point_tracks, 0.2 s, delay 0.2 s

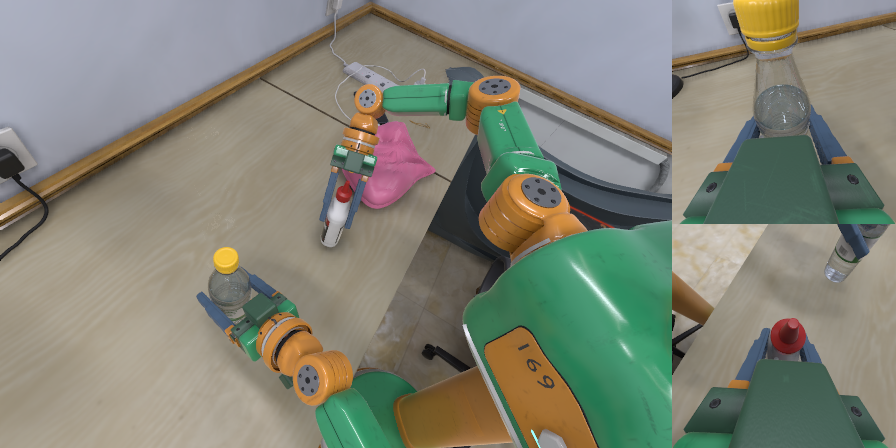R 0 -10 645, -28 94 21, -96 -28 -4, 40. L -177 99 514, -71 -33 62, 69 -49 53, 58. Camera 596, 20 -58 -79
0: (353.0, 158.7, 0.620)
1: (349.6, 222.0, 0.646)
2: (320.6, 213.4, 0.644)
10: (267.4, 325.6, 0.439)
11: (243.9, 271.8, 0.535)
12: (200.8, 301.1, 0.493)

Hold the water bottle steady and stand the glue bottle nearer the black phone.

0: (356.8, 149.0, 0.602)
1: (352.4, 214.4, 0.627)
2: (324.2, 206.0, 0.625)
10: (267.8, 325.8, 0.439)
11: (243.7, 272.1, 0.534)
12: (201.7, 300.7, 0.493)
